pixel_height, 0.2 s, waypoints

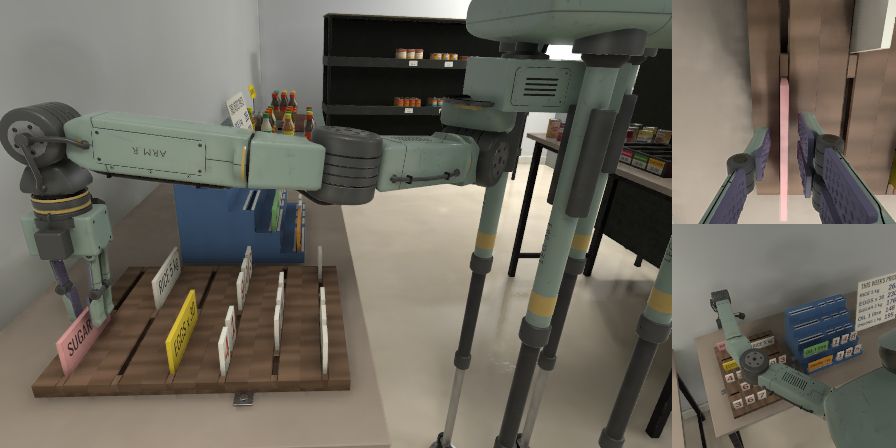R -341 350 508, 1 100 0, 100 -1 6, 24. Base. Camera 400, 1 38 92, 100 -3 0

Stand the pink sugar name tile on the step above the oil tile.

R088312041500500500500
